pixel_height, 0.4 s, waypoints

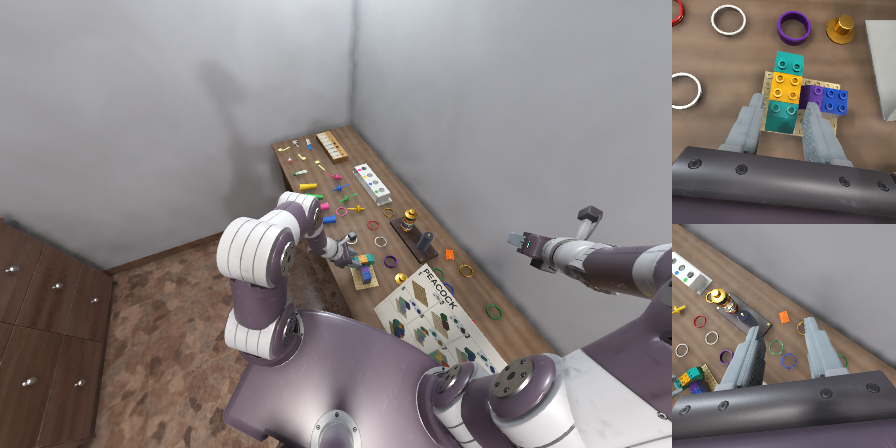R 481 486 306, 23 70 67, 94 0 -33, 43. L 79 811 424, 63 76 15, 21 1 -98, 43. Base. Camera 905, 0 80 60, 100 0 0

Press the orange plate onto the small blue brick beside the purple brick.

R524240419 L355257109500500499500 B500500500
